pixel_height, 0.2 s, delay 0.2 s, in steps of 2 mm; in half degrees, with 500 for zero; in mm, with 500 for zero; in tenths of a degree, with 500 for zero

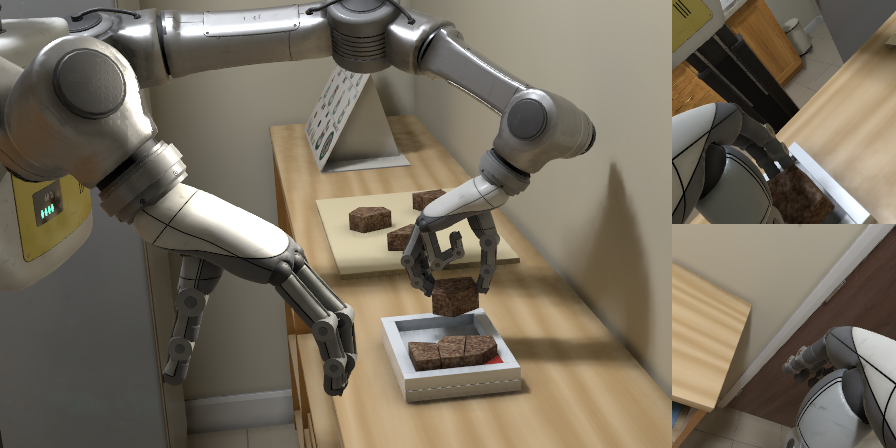R -80 337 740, 0 100 0, 99 0 -14, 104, tips 9 -10 133, 25 112 135, 7 113 135, -11 113 131. L 120 489 1291, 0 100 0, 99 0 -16, 50, tips 13 -16 134, 26 -81 136, 7 -82 136, -11 -46 60. Base. Camera 1427, -2 30 95, 100 6 0

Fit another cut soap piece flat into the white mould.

R255364545 L453284467499500500485t499481497i499509499m500509498r500500500 B500500500
